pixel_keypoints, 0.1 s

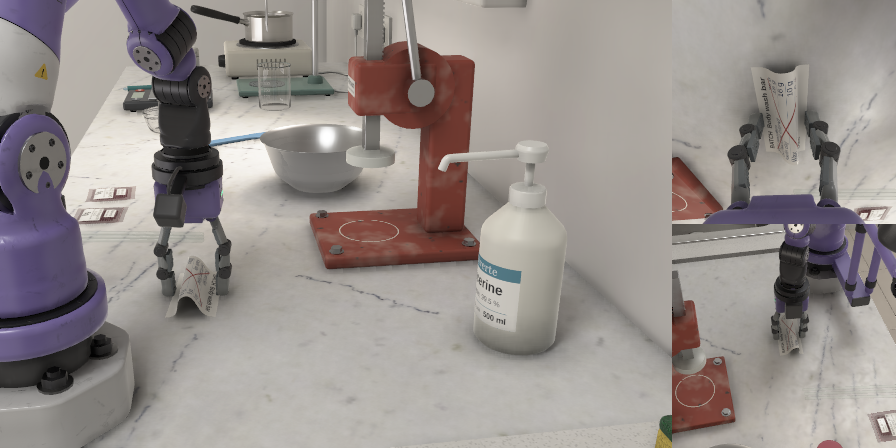R -148 61 794, -1 93 36, -100 1 -5, 43. Camera 355, 0 -93 -36

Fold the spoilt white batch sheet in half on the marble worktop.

R352424501384585500335586501
